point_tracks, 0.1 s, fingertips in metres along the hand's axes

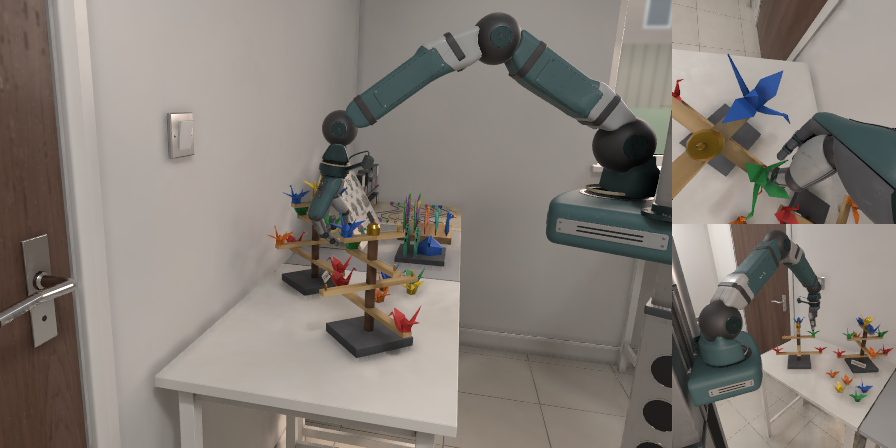R 11 28 1141, 42 78 46, -80 56 -22, 6, tips 15 32 125, 16 62 125, 7 44 74. Base. Camera 506, 3 -97 -23
0: (316.5, 191.7, 1.086)
1: (344.8, 232.1, 1.144)
2: (335.4, 238.8, 1.138)
3 thumb: (0.015, 0.032, 0.125)
4 index: (0.016, 0.062, 0.125)
5 middle: (0.007, 0.044, 0.074)
base: (0.000, 0.000, 0.000)

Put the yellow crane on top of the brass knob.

0: (313.2, 184.6, 1.077)
1: (341.8, 225.6, 1.136)
2: (332.3, 232.3, 1.130)
4 index: (0.015, 0.063, 0.125)
5 middle: (0.007, 0.043, 0.074)
